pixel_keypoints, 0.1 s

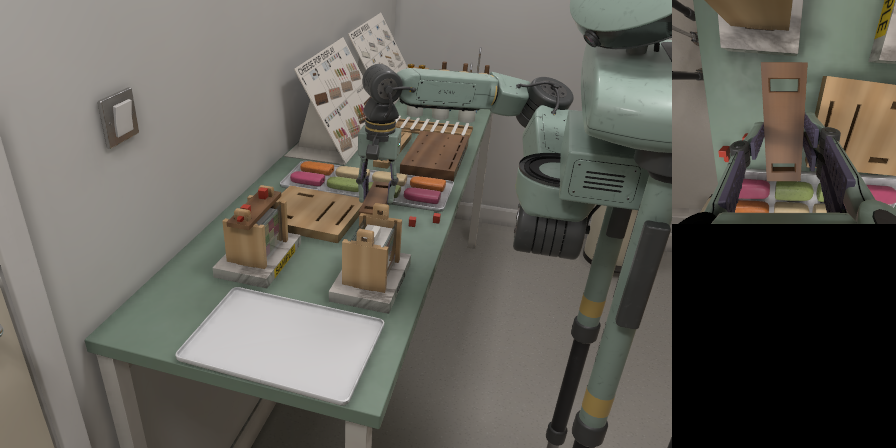R 92 -69 1325, -1 87 49, -96 -13 23, 47. Base. Camera 694, 0 -87 -49

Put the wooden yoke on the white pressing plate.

R542345469554427470527423469 B500500500
